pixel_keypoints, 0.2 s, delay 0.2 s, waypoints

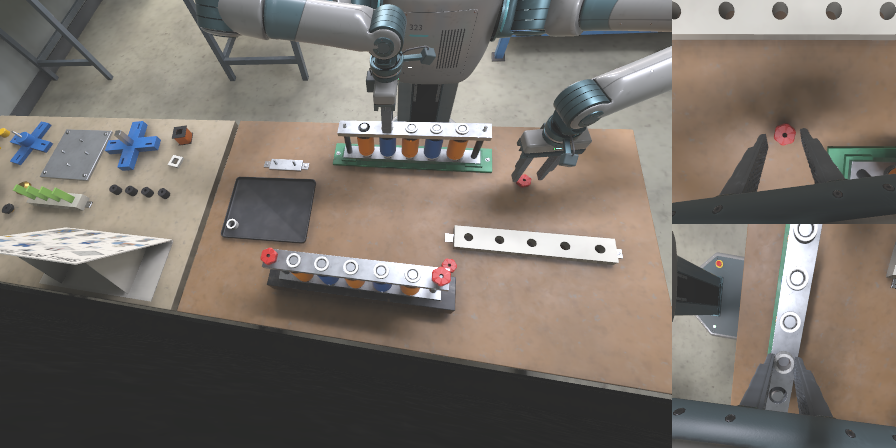R 137 -269 836, 16 36 92, -15 93 -34, 30. L 514 -130 843, 16 39 91, -99 5 15, 52. Base. Camera 844, -16 -38 -91

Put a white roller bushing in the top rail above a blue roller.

R550299509551337509549364505 L710386500675427500704424500 B500500500
